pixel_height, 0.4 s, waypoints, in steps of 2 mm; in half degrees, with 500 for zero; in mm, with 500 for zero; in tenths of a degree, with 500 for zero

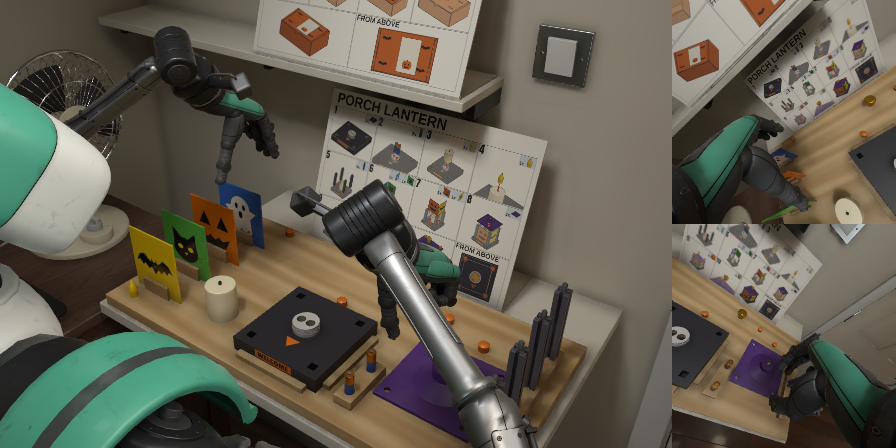R 87 525 647, 1 100 0, 67 -1 74, 38, tips 15 19 124, 24 72 125, 6 73 125, -10 40 66, -21 39 59. L -141 464 955, 0 100 0, -59 0 -81, 96, tips 15 12 123, 21 -106 124, 4 -106 125, -13 -107 122, -28 -104 102. Base. Camera 1556, 0 52 86, 100 0 0

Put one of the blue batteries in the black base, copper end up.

R361345479501506500493t500503500i500498500m500498500r499500500l500500500 L246162546 B500500500
